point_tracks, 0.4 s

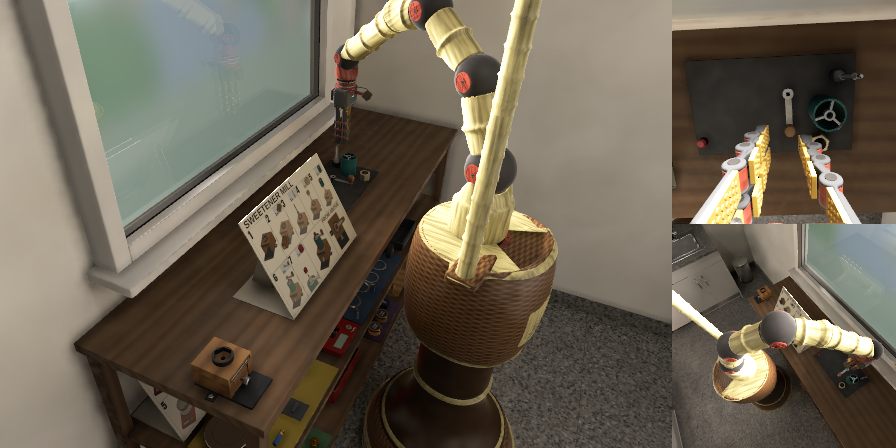R 26 -310 1826, -4 82 57, 42 -50 76, 31. Base. Camera 1823, 4 -81 -58
0: (344.1, 102.5, 1.758)
1: (339.4, 137.7, 1.807)
2: (345.4, 132.3, 1.846)
base: (0.000, 0.000, 0.000)

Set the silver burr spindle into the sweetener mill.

0: (340.8, 93.6, 1.835)
1: (336.2, 127.5, 1.885)
2: (342.0, 122.3, 1.924)
